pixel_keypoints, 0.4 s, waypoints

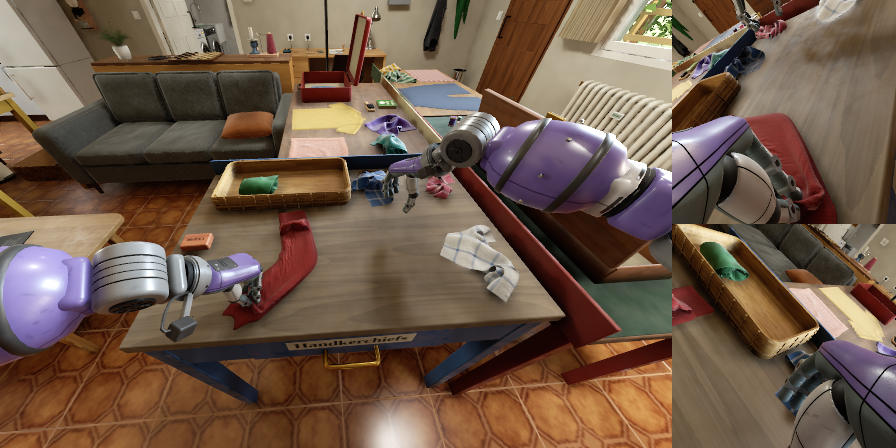R 155 -60 568, 0 71 71, -50 -62 61, 52, tips 15 13 124, 21 80 125, 4 81 125, -13 81 121. L -172 150 463, 0 70 71, -62 56 -56, 0, tips 15 -36 126, 24 -48 125, 4 -48 126, -13 -47 121. Base. Head -5 45. Camera 1267, 0 -71 -71

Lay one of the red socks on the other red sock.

R570399500570476495549451504t500500500i500500500r500500501 L405545518410610488421598501t502478492i496511496m500506497r500500500 B500500500 E500501
